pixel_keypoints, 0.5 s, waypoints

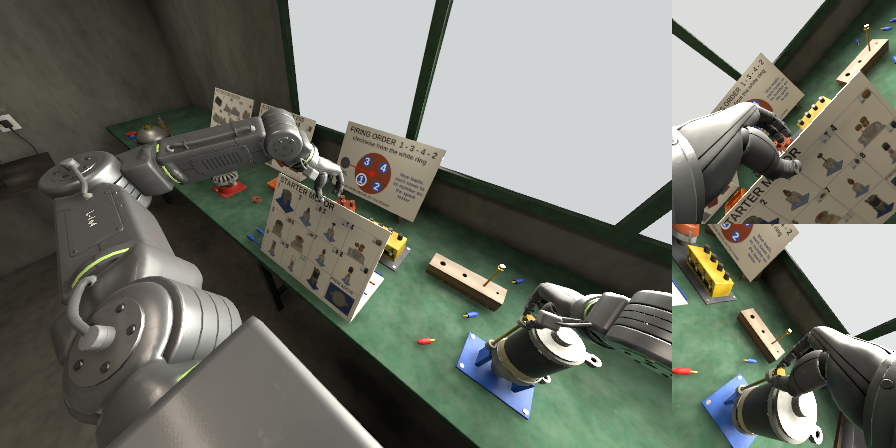R 361 174 416, 0 72 70, 38 -64 67, 2, tips 12 29 104, 13 50 106, 5 37 55, -8 35 49, -18 34 44. L -18 -73 567, 0 71 70, -76 46 -46, 33, tips 12 -16 105, 20 -62 105, 5 -63 106, -8 -34 55, -18 -33 50. Base. Camera 665, 0 -71 -71

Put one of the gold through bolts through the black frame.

R740586502687639518695634491t503513496i503483494m500501498r499501498l500501499 L491389499483463497501449503t500500500i500500500m500499500r500500499l500500500 B500500500
